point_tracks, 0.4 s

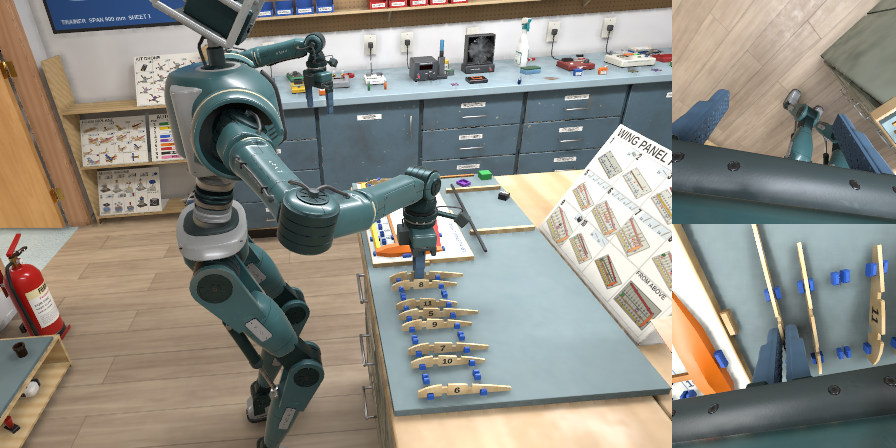R 178 102 1015, 6 87 49, 4 49 -87, 6. L -55 -403 1620, 6 86 50, 59 37 -72, 110. Base. Camera 637, -6 -87 -49
0: (418.8, 221.6, 0.956)
1: (416.3, 266.7, 1.026)
2: (418.7, 273.7, 1.003)
10: (316.1, 70.1, 1.560)
11: (329.8, 109.7, 1.573)
12: (308.5, 102.3, 1.667)
base: (0.000, 0.000, 0.000)

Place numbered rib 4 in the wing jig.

0: (418.9, 219.3, 0.954)
1: (416.7, 265.4, 1.021)
2: (418.5, 270.7, 1.003)
